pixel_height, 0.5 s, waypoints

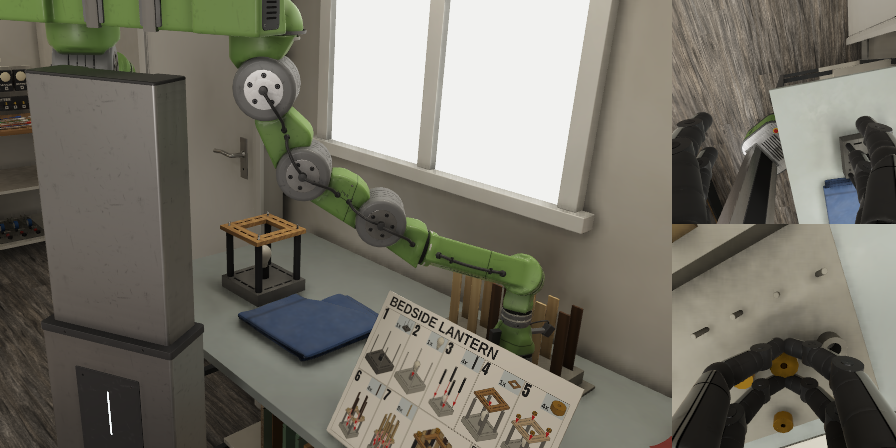R 388 777 1188, 0 100 0, 28 0 -96, 0, tips 19 -6 146, 18 6 147, -18 5 147, -18 -4 147. L -570 484 1776, 0 100 0, 87 0 49, 126, tips 18 74 147, 18 -74 147, -18 -74 147, -18 74 147. Base. Camera 826, 1 34 94, 100 -4 0

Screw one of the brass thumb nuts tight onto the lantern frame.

R513323193500500500500t500510496i500485493m500486494r500513493 L123162341500500500500
